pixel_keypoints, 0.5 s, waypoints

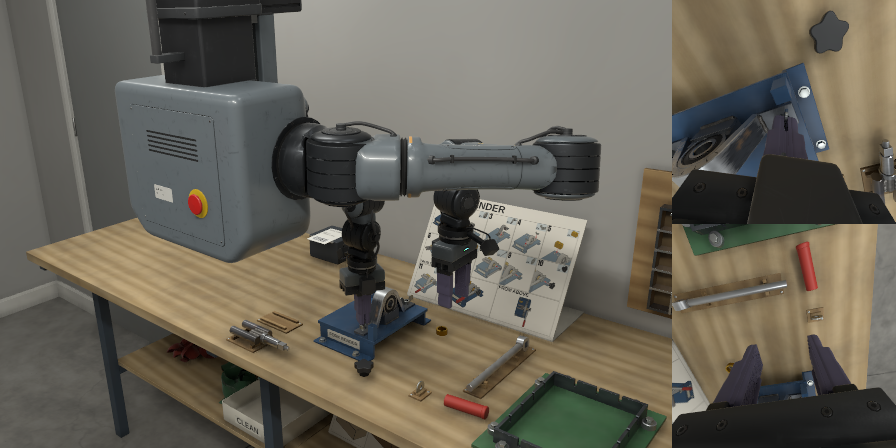R 240 145 1382, 3 94 34, -66 27 -70, 52. L 62 217 1575, 3 94 33, -95 13 -27, 2. Base. Camera 818, -3 -94 -34

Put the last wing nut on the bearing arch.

R617524500 L525568500523636506528640495 B500500500
